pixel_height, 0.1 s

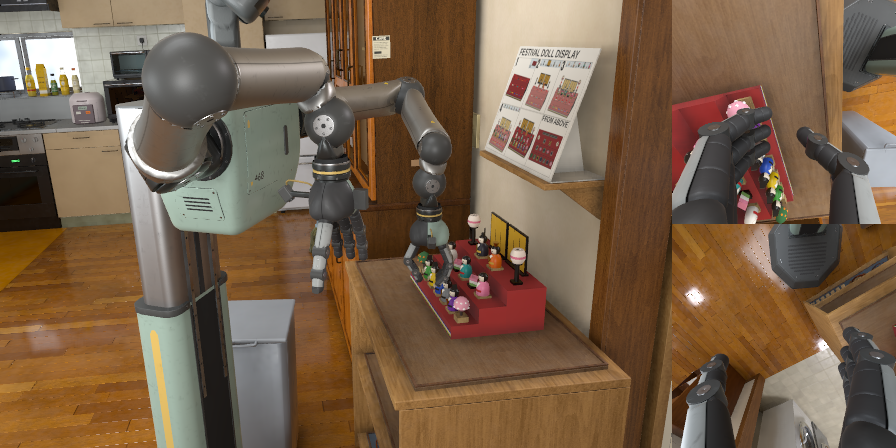R -15 357 901, 0 100 0, 36 0 93, 126, tips 0 -75 145, 23 74 147, 0 74 147, -23 74 147. L 204 562 1325, 1 100 1, -99 1 16, 29, tips 0 24 145, 23 -22 146, 0 -23 147, -23 -23 146. Base. Camera 727, -1 30 95, 100 4 0

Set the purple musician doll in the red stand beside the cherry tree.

R335265369 L428279154499500500501t500500500i500500500m500500500r500500500 B500500500
